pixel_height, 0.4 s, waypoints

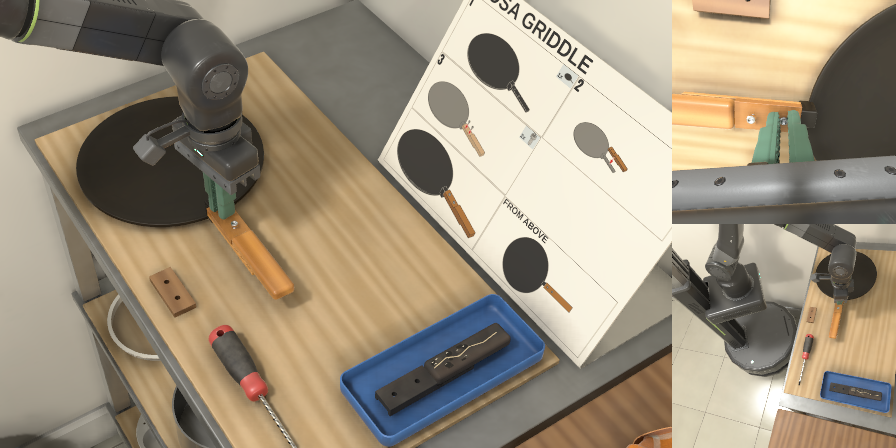R -146 935 904, 0 100 0, -68 0 73, 8. Camera 996, 0 73 68, 100 0 0

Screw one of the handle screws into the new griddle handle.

R220203062500488500515
